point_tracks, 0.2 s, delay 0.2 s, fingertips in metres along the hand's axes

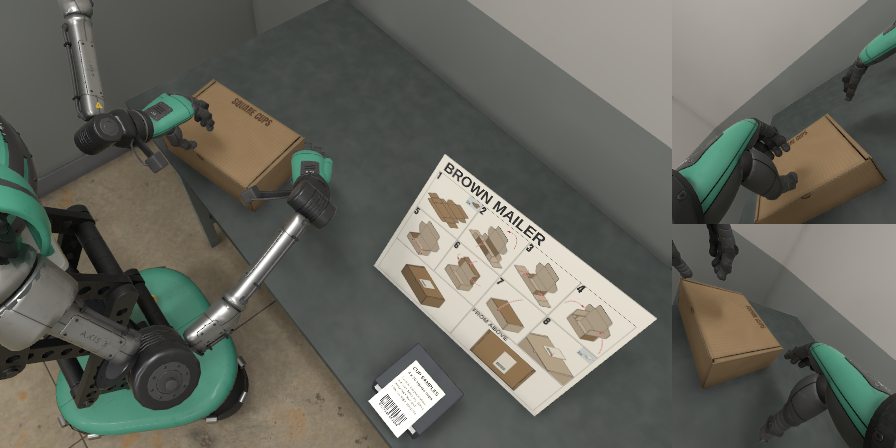R -73 -85 1003, -11 24 96, 3 -97 25, 96, tips 15 -13 123, 21 106 124, 4 106 125, -13 107 121, -28 103 103. L -273 -179 981, 19 21 96, -59 81 -6, 32, tips 15 -23 124, 21 -70 126, 4 -71 125, -12 -71 122, -28 -73 109. Base. Camera 1794, 2 -49 -87
0: (302.2, 159.7, 0.887)
1: (297.8, 208.6, 0.988)
2: (300.6, 154.8, 1.017)
3 thumb: (0.015, -0.013, 0.123)
4 index: (0.021, 0.106, 0.124)
5 middle: (0.004, 0.106, 0.125)
6 ring: (-0.013, 0.107, 0.121)
7 little: (-0.028, 0.103, 0.103)
10: (167.1, 107.0, 0.866)
11: (190.5, 143.6, 0.980)
12: (206.1, 122.9, 0.983)
13 thumb: (0.015, -0.023, 0.124)
14 index: (0.021, -0.070, 0.126)
15 middle: (0.004, -0.071, 0.125)
16 ring: (-0.012, -0.071, 0.122)
17 little: (-0.028, -0.073, 0.109)
base: (0.000, 0.000, 0.000)

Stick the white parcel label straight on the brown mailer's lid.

0: (289.3, 189.9, 0.838)
1: (283.6, 239.0, 0.937)
2: (301.4, 184.3, 0.969)
5 middle: (0.004, 0.107, 0.125)
7 little: (-0.028, 0.105, 0.103)
10: (167.0, 107.1, 0.866)
11: (190.3, 143.7, 0.980)
12: (206.0, 122.9, 0.983)
13 thumb: (0.015, -0.024, 0.124)
14 index: (0.021, -0.070, 0.125)
